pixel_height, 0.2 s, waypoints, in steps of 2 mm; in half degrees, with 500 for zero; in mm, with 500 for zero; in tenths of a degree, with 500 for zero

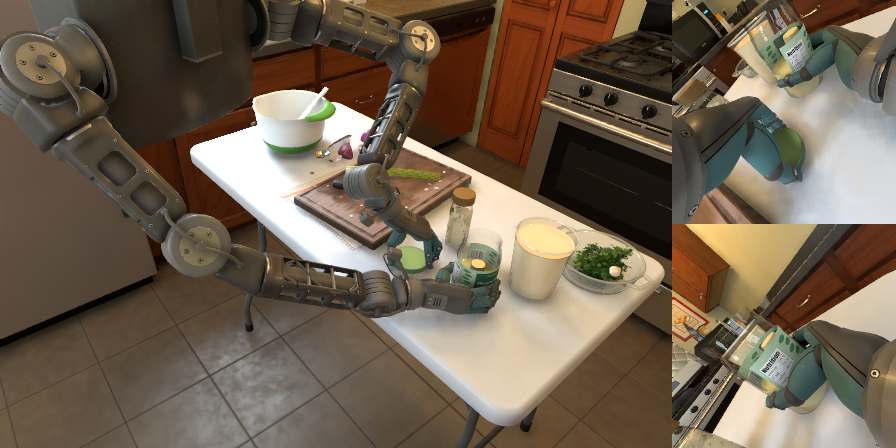R 286 687 743, 69 13 71, 71 1 -70, 72, tips 16 4 124, 21 90 125, 4 91 125, -12 93 122. L 167 726 832, 1 100 0, -100 1 6, 72, tips 16 -5 125, 20 -91 128, 4 -93 125, -13 -92 122. Base. Camera 1517, 0 60 80, 100 0 0

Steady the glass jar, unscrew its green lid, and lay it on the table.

R475274415500500500486t504556484i499467495m500481497r500492500 L409261394500499501501t500502500i500499500m500498500r500498500 B500500500
